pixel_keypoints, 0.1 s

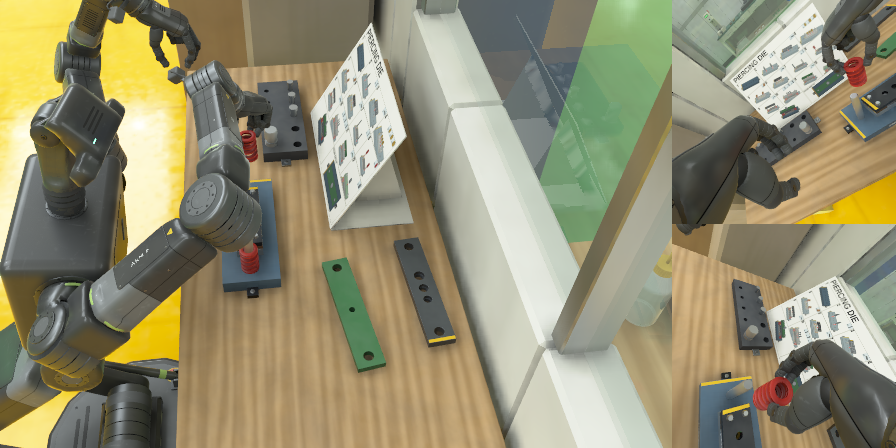R -186 -185 1438, -1 68 73, 52 -62 59, 31, tips 15 22 124, 24 68 126, 6 68 125, -10 42 56, -22 42 51. L -350 -357 1508, -1 67 74, -99 9 -10, 32, tips 15 -23 124, 24 -70 125, 7 -70 125, -10 -40 66, -22 -39 60. Base. Camera 1163, 1 -67 -74

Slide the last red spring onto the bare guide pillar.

R399290513400367516409352510t502518496i499490498m500493498r500500500l501500500 L332183500330257500351255500t500500500i500500500m500500500r500500500l500500500 B500500500
